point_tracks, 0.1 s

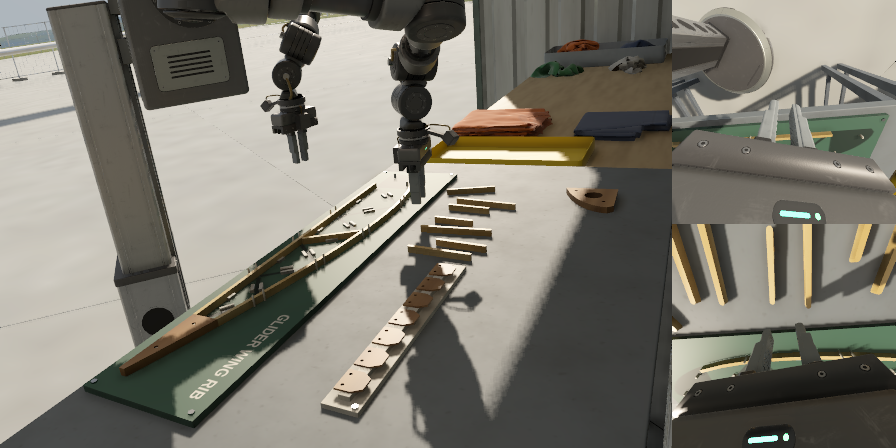R 181 -63 1292, 12 92 36, -35 38 -85, 32. L -91 -170 1499, 13 93 35, 74 -33 58, 17. Base. Camera 498, -13 -92 -36
0: (413.3, 141.2, 1.248)
1: (420.2, 190.4, 1.314)
2: (414.7, 198.5, 1.269)
10: (292.0, 109.5, 1.456)
11: (304.9, 154.4, 1.510)
12: (293.6, 158.2, 1.488)
base: (0.000, 0.000, 0.000)

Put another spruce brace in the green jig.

0: (437.5, 136.2, 1.263)
1: (444.7, 185.1, 1.327)
2: (437.4, 192.9, 1.285)
10: (292.0, 109.5, 1.457)
11: (304.9, 154.5, 1.510)
12: (293.6, 158.3, 1.488)
